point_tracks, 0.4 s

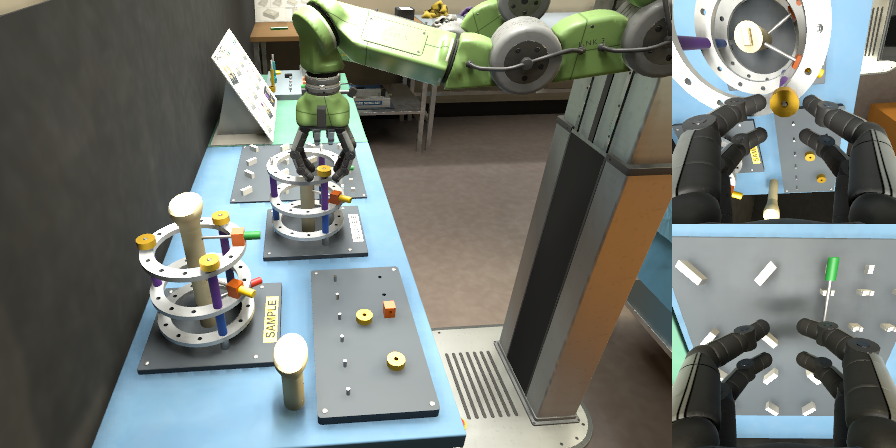R -35 -235 1265, 0 84 55, 11 54 -83, 24, tips 18 -20 147, 18 20 147, -18 20 146, -18 -20 146. L -23 -100 867, 0 84 54, 100 2 -2, 33, tips 19 25 147, 18 -25 147, -18 -25 146, -18 24 146. Base. Camera 564, 0 -84 -54
0: (321.2, 92.5, 1.200)
1: (321.4, 133.2, 1.284)
2: (322.8, 139.6, 1.247)
3: (0.018, -0.020, 0.147)
4: (0.018, 0.020, 0.147)
5: (-0.018, 0.020, 0.146)
6: (-0.018, -0.020, 0.146)
10: (321.9, 106.3, 0.802)
11: (337.0, 169.5, 0.867)
12: (308.4, 169.0, 0.868)
13: (0.019, 0.025, 0.147)
14: (0.018, -0.025, 0.147)
15: (-0.018, -0.025, 0.146)
16: (-0.018, 0.024, 0.146)
base: (0.000, 0.000, 0.000)

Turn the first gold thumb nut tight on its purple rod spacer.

0: (321.2, 92.6, 1.200)
1: (321.3, 133.3, 1.284)
2: (322.8, 139.7, 1.247)
3: (0.018, -0.021, 0.147)
4: (0.018, 0.020, 0.146)
6: (-0.018, -0.021, 0.146)
10: (330.5, 106.1, 0.809)
11: (339.3, 163.8, 0.891)
12: (321.6, 173.7, 0.856)
14: (0.018, -0.024, 0.147)
16: (-0.018, 0.023, 0.146)
